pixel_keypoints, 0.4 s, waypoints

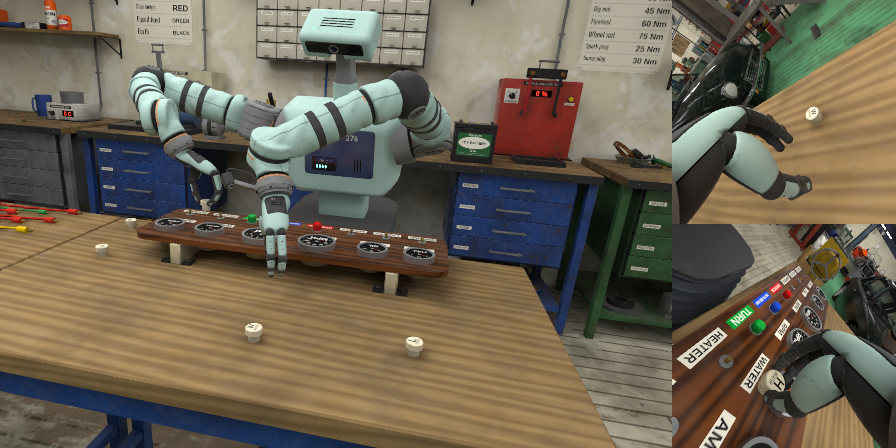R -297 -55 1016, -7 95 30, 97 13 -22, 18, tips 12 25 104, 20 57 105, 4 54 104. L -107 67 760, -5 95 31, -31 -31 90, 41, tips 13 -13 105, 20 -66 105, 5 -66 105. Base. Camera 390, 6 -95 -30

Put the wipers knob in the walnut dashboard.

R384385544380459541390460547t502515495i498490497m501495498 L419499389428596400407624384t500501500i500500500m500500500 B500500500
